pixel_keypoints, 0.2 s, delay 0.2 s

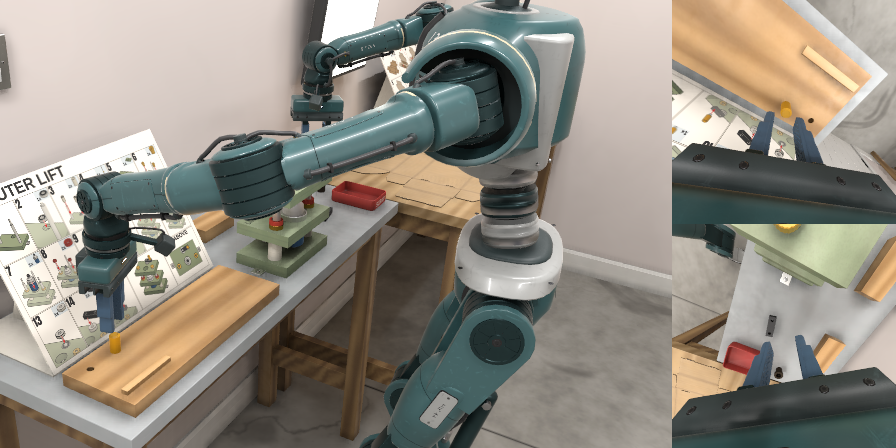R -49 -169 1602, -7 90 43, -98 2 -21, 32. L -350 147 1104, -8 90 43, -12 42 -90, 27. Base. Camera 687, 7 -90 -43

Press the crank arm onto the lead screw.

R489363531497438526475434534 L273537500
